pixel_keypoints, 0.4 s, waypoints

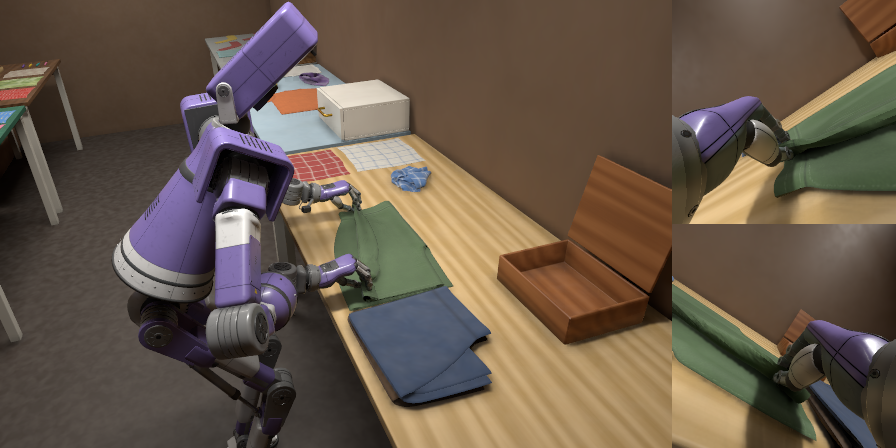R 71 147 1335, 69 51 52, 66 -73 -16, 0, tips 17 36 125, 22 50 126, 5 49 125, -13 48 122. L 65 -52 1696, 63 57 53, -72 68 11, 2, tips 14 -37 125, 22 -52 126, 4 -55 126, -13 -48 122. Base. Camera 820, -5 -87 -49

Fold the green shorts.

R489552496514597499530572494t498483499i499525500m499525500r499521500 L491440497507484498521464496t501519499i499477499m500481499r500477500 B501500500
